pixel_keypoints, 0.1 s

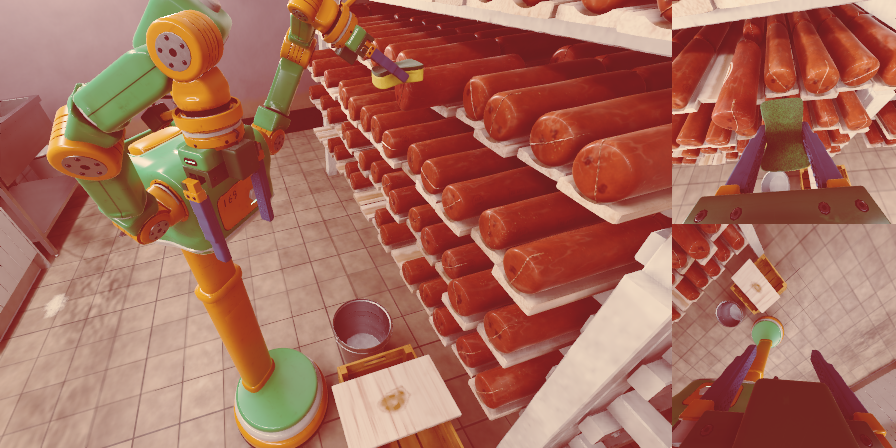R -123 10 453, 7 77 63, -48 58 -66, 80. L 128 -321 700, 79 30 54, 28 61 -75, 47. Camera 1617, -7 -77 -63

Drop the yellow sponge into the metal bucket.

R386389502433478501385543501 L517222502566279505554268498
